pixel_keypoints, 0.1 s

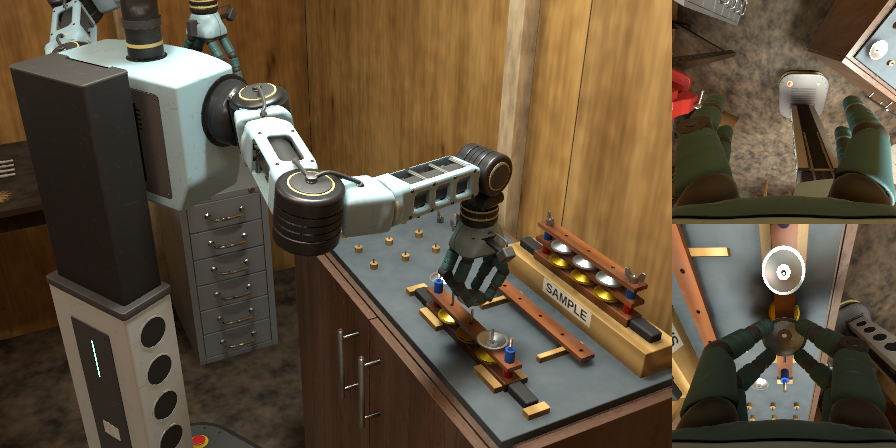R 226 110 1247, 2 87 48, -91 22 -34, 20, tips 19 -17 131, 19 19 131, -19 18 131, -19 -17 131. L -275 -332 1659, 2 88 48, 81 27 -52, 112, tips 19 66 131, 19 -66 131, -19 -66 131, -19 66 131. Base. Camera 831, -2 -88 -48

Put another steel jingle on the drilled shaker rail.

R640510501642602498629608502t499508497i500487495m500487496r500513495 L369192500 B500500500
